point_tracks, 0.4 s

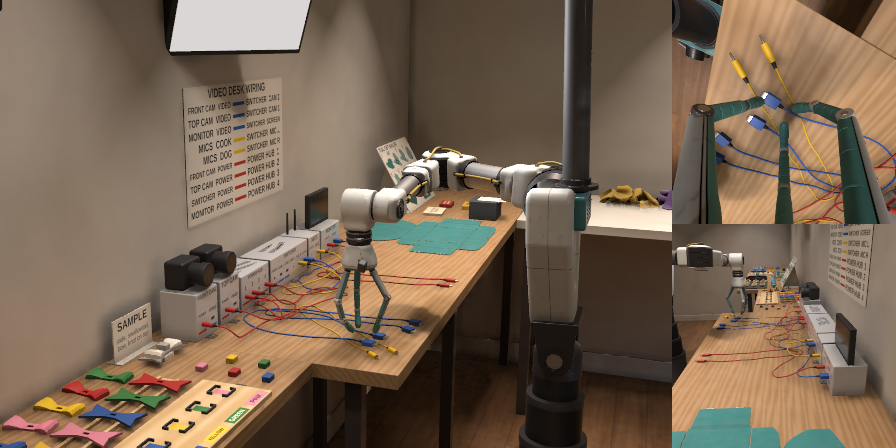R 55 242 1966, 1 98 22, -90 -9 43, 41, tips 0 -41 200, 17 10 199, -17 10 199. Base. Camera 717, 0 -98 -22
0: (358.1, 276.4, 1.940)
1: (369.9, 327.1, 1.953)
2: (346.5, 323.4, 1.979)
3: (0.000, -0.041, 0.200)
4: (0.017, 0.010, 0.199)
5: (-0.017, 0.010, 0.199)
base: (0.000, 0.000, 0.000)

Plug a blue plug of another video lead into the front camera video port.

0: (361.1, 282.1, 1.941)
1: (372.1, 333.1, 1.951)
2: (349.6, 328.6, 1.982)
3: (0.000, -0.040, 0.199)
4: (0.017, 0.011, 0.199)
5: (-0.018, 0.010, 0.199)
